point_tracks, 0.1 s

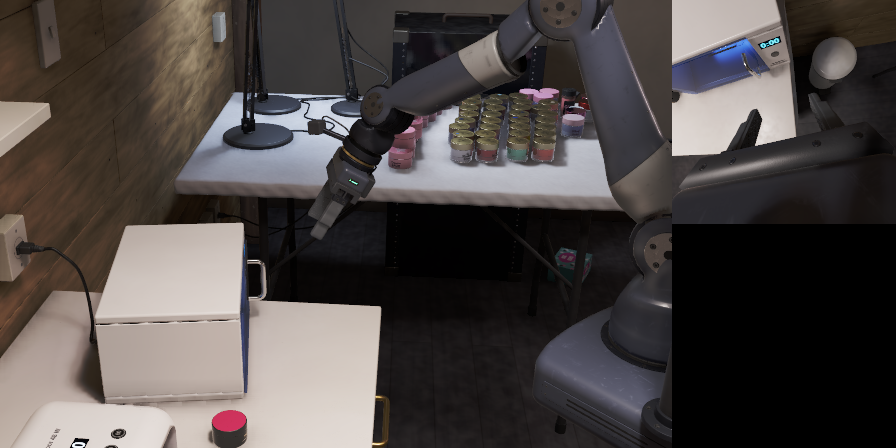R -31 -5 1442, -51 80 33, -8 -42 90, 71. Camera 764, 1 -91 -42
0: (353.5, 161.5, 1.403)
1: (318.4, 231.3, 1.401)
2: (315.2, 208.9, 1.483)

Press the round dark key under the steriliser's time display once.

0: (361.6, 146.8, 1.393)
1: (327.1, 222.1, 1.373)
2: (322.0, 191.0, 1.490)
